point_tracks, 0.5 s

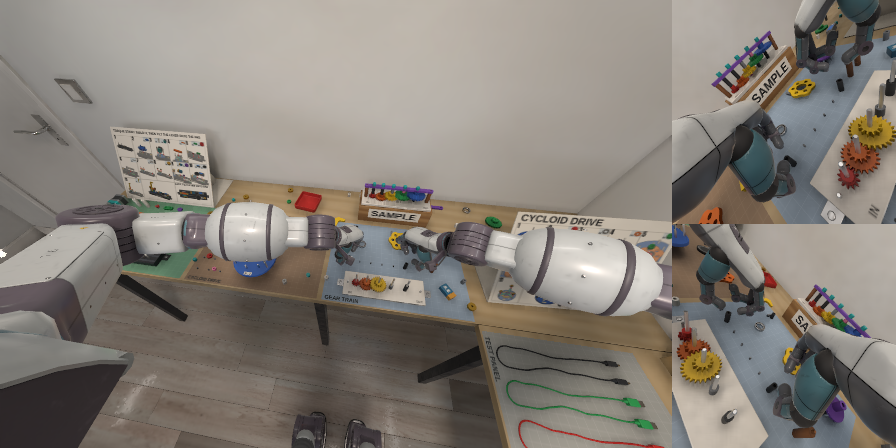R 249 115 749, 0 65 76, -37 -70 60, 10, tips 24 37 133, 26 80 135, 9 54 93. L 45 107 792, -1 65 76, -61 60 -52, 12, tips 24 -35 133, 26 -80 135, 9 -54 93. Base. Head 9 50. Camera 710, 0 -65 -76
0: (419.6, 235.5, 0.658)
1: (412.0, 260.9, 0.740)
2: (406.9, 253.7, 0.758)
3: (0.024, 0.037, 0.133)
4: (0.026, 0.080, 0.135)
5: (0.009, 0.054, 0.093)
10: (349.6, 232.5, 0.701)
11: (345.0, 256.4, 0.784)
12: (350.2, 250.4, 0.800)
13: (0.024, -0.035, 0.133)
14: (0.026, -0.080, 0.135)
15: (0.009, -0.054, 0.093)
base: (0.000, 0.000, 0.000)
head: (0.149, 0.869)

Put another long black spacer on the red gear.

0: (419.7, 235.4, 0.658)
1: (412.0, 260.8, 0.740)
2: (406.9, 253.6, 0.758)
5: (0.009, 0.055, 0.092)
10: (349.0, 239.9, 0.731)
11: (344.9, 261.8, 0.815)
12: (349.6, 256.4, 0.830)
13: (0.024, -0.036, 0.133)
14: (0.026, -0.078, 0.135)
15: (0.008, -0.054, 0.093)
